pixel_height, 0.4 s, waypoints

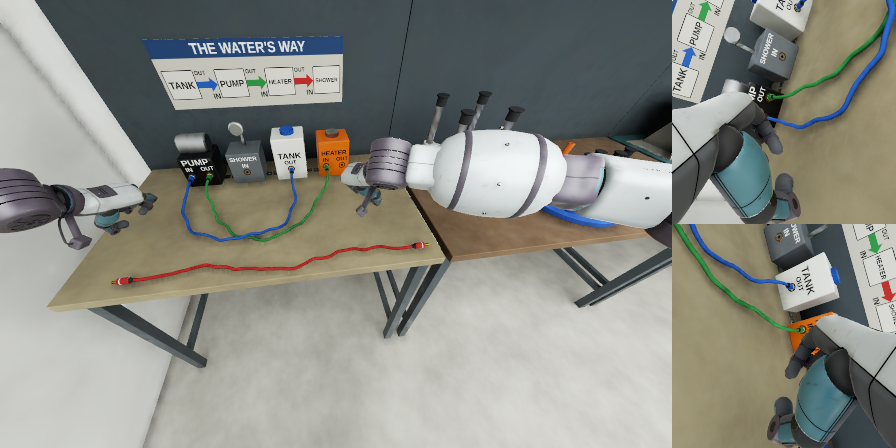R 90 429 539, 36 85 37, -68 -3 73, 16, tips 24 33 133, 25 84 135, 9 54 93. L -558 434 441, -41 87 27, -43 7 -90, 16, tips 24 -32 133, 25 -84 135, 8 -54 93. Base. Camera 534, 0 72 70, 100 0 0

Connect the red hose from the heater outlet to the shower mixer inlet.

R409219082496552501501t500499500i500500500m500500500 L109254077494449500501t501500500i500499500m500500500 B500500500
